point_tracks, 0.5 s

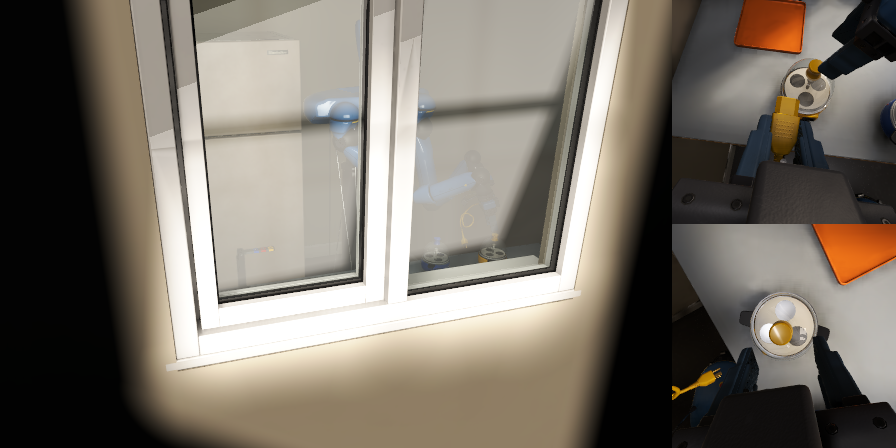R 654 4 2339, 31 88 37, 1 39 -92, 57. L 674 -95 2464, 24 91 -33, -96 17 -23, 26. Base. Camera 1094, 0 -92 -39
0: (485.1, 198.4, 2.295)
1: (488.6, 220.5, 2.375)
2: (493.6, 227.6, 2.304)
10: (478.8, 177.4, 2.503)
11: (483.0, 202.3, 2.459)
12: (492.3, 200.7, 2.469)
base: (0.000, 0.000, 0.000)

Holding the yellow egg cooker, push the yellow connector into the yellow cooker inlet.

0: (485.1, 198.4, 2.295)
1: (488.6, 220.5, 2.375)
2: (493.5, 227.6, 2.304)
10: (478.8, 177.3, 2.503)
11: (485.6, 201.8, 2.462)
12: (489.7, 201.1, 2.466)
